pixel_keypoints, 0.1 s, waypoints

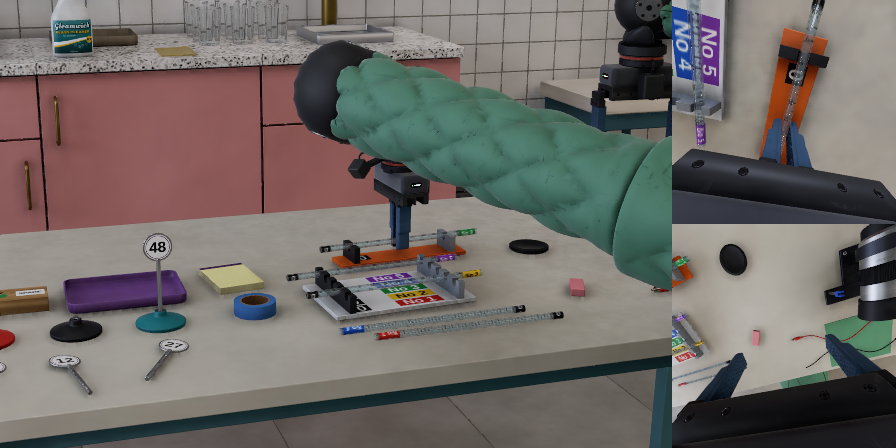R 451 -119 1691, 0 96 28, 97 -7 22, 110. L 104 26 1827, 0 96 29, -37 -27 89, 8. Camera 574, 0 -96 -28

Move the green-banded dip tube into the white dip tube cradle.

R802263500756384500834378500 L564399496560504494565508498
